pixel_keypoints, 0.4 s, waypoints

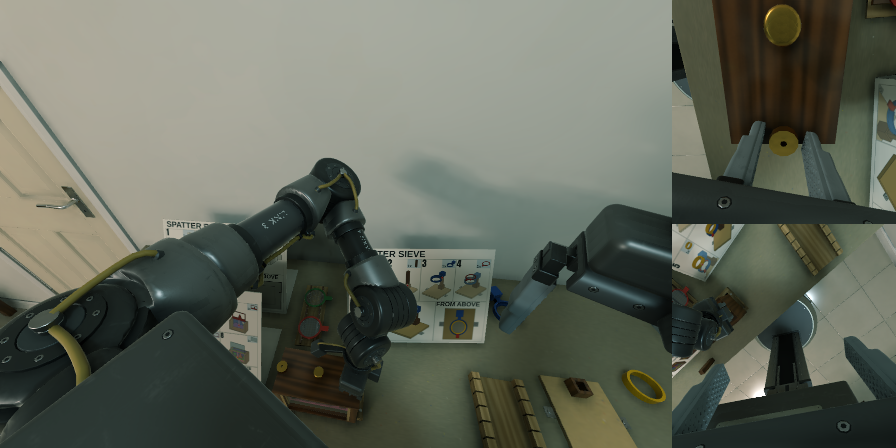R 210 109 200, 0 76 65, 81 38 -44, 110. L 47 355 563, 0 76 64, 38 -60 71, 36. Base. Head 36 40. Camera 779, 0 -76 -65

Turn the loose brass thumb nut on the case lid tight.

R890550497 L523697499513712498527749501 B500500499
